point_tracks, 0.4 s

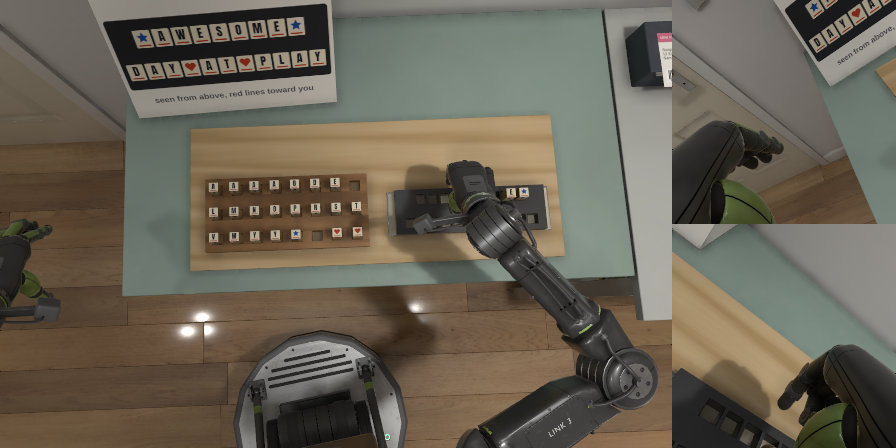R 219 -59 988, 1 16 99, -4 -99 16, 19, tips 15 23 125, 15 71 125, 7 43 74, -10 40 65, -21 40 59. L -455 66 818, 1 15 99, 20 97 -15, 96, tips 15 12 123, 21 -106 124, 4 -106 125, -13 -107 122, -28 -104 102. Base. Camera 1060, -1 -15 -99
0: (465.4, 175.7, 0.870)
1: (451.0, 201.8, 0.985)
2: (449.5, 181.8, 0.991)
3: (0.015, 0.023, 0.125)
4: (0.015, 0.071, 0.125)
5: (0.007, 0.043, 0.074)
6: (-0.010, 0.040, 0.065)
7: (-0.021, 0.040, 0.059)
10: (-3.9, 258.3, 0.700)
11: (50.1, 301.5, 0.810)
12: (41.2, 229.2, 0.827)
13: (0.015, 0.012, 0.123)
14: (0.021, -0.106, 0.124)
15: (0.004, -0.106, 0.125)
16: (-0.013, -0.107, 0.122)
17: (-0.028, -0.104, 0.102)
base: (0.000, 0.000, 0.000)

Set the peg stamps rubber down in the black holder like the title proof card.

0: (406.4, 179.6, 0.869)
1: (398.9, 205.4, 0.984)
2: (397.6, 185.2, 0.991)
10: (-4.0, 258.1, 0.700)
11: (49.9, 301.4, 0.810)
12: (41.1, 229.1, 0.828)
